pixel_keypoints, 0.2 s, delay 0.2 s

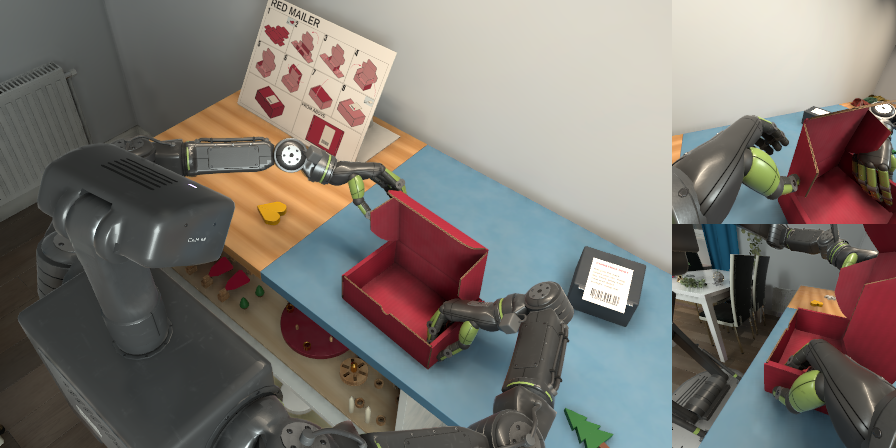R 184 230 1174, -45 79 40, -69 -60 40, 3, tips 15 34 124, 20 53 125, 4 53 124, -13 51 122, -28 51 109. L 104 -27 1260, 54 84 8, -82 54 -18, 45, tips 15 -17 124, 21 -77 126, 4 -77 125, -12 -77 122, -28 -80 109. Base. Camera 1893, 0 -70 -72

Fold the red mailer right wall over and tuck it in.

R634619508602696505594686503t503530486i499483492m501494497r501494498l501499499 L530411487548505487578475488t503502501i500499500m500500500r500500500l500500500 B500500500
